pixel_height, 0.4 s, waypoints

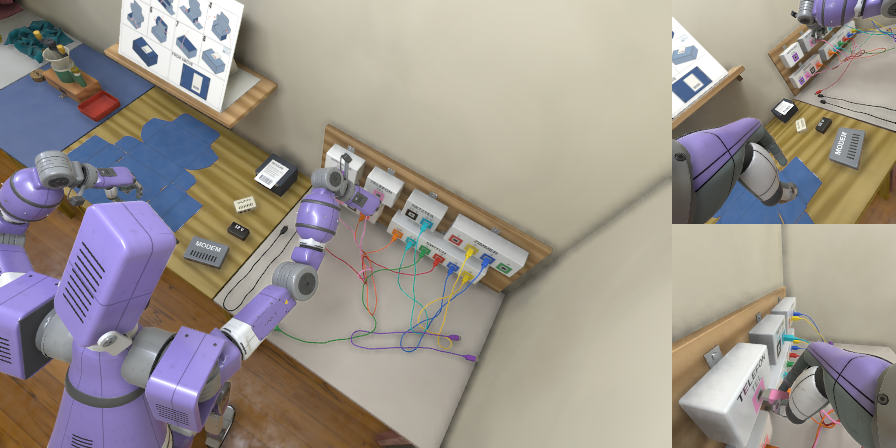R 223 1017 685, 35 82 45, 80 -1 -60, 3, tips 16 34 124, 16 59 125, 7 45 63, -10 43 56. L -493 987 628, 1 100 0, -78 0 -63, 15, tips 15 -25 124, 15 -68 125, 6 -43 75, -10 -40 67. Base. Camera 1251, 9 86 50, 99 -10 0

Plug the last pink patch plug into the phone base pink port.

R373200234500499500498t504512496i501488496m500500501r500500501 L130198264500500500501t500500500i501500500m500500500r500499499 B500500500
